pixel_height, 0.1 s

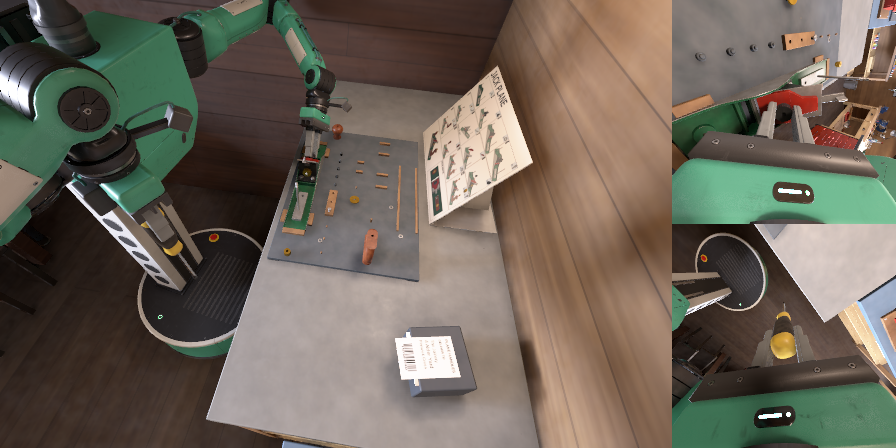R -247 381 269, 0 100 1, 78 1 -62, 28. L -47 637 728, -11 70 -70, -42 -67 -61, 23. Base. Camera 716, 3 81 59, 100 -4 0

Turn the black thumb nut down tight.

R155224335500500500472 L310152079500500501510 B500500500
